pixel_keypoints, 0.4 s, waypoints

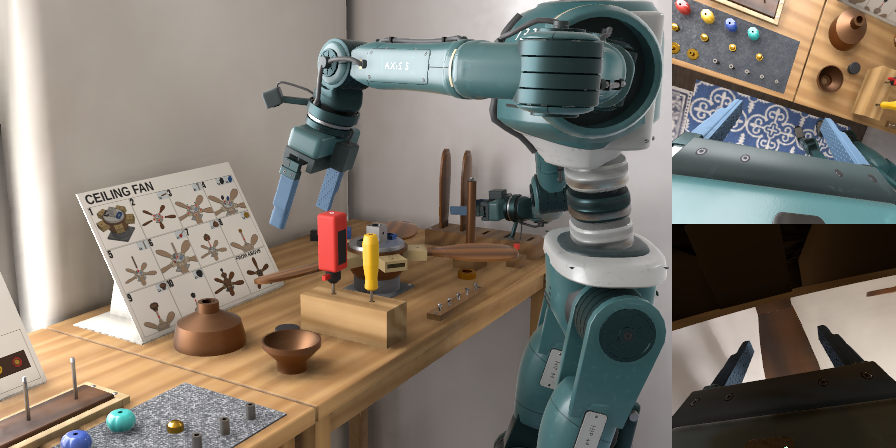R 327 -44 2221, -82 -4 58, -57 19 -80, 90. L -45 -20 1187, -29 88 38, 49 -21 85, 110. Base. Camera 1358, -1 -97 -23

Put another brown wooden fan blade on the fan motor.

R670475500633469493620477507 L491356500491463502440491498 B500500500
